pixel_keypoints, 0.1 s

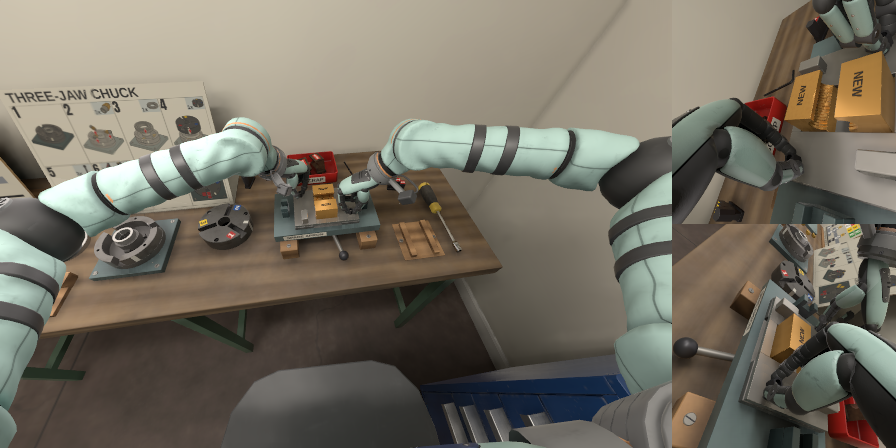R 35 -33 523, -1 60 80, -99 -13 9, 0, tips 13 30 104, 14 48 105, 6 36 55. L -90 -77 552, -3 60 80, -56 66 -51, 0, tips 12 -32 104, 14 -50 105, 6 -37 55. Base. Camera 490, 2 -60 -80

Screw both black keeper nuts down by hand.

R519418499519481493510475506t501508497i502489496m500500499 L457390500459455504467450497t501491497i501511496m500500498 B500500500
